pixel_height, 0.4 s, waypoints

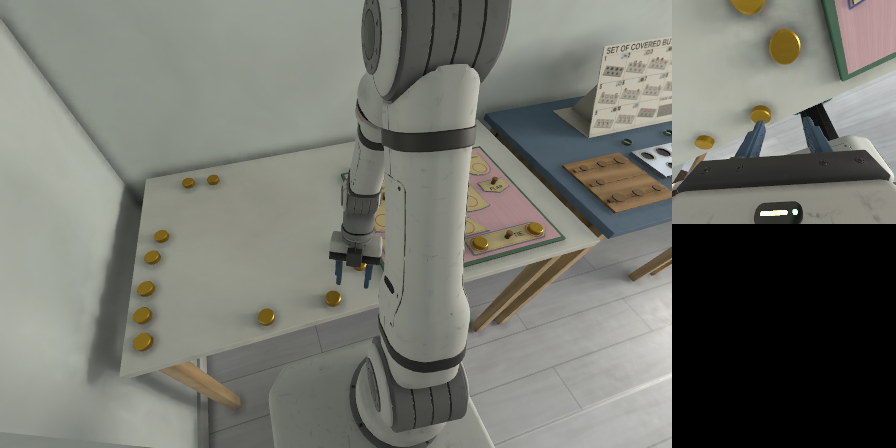R 40 650 345, -4 94 -33, 99 -1 -15, 54. Base. Camera 718, 0 78 62, 100 0 0

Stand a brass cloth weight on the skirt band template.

R332288059498498501500 B500500500
